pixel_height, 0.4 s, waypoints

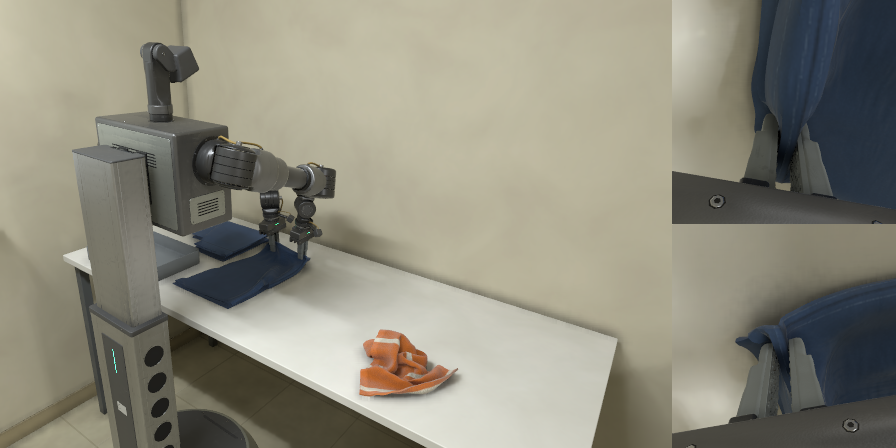R -104 798 1716, -4 100 8, -56 4 -83, 11. L -218 801 1784, 8 100 -2, -57 3 -82, 11. Base. Camera 850, 1 36 93, 100 -4 0

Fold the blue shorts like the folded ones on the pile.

R300245097513499495495 L272238091510500490495 B500500500
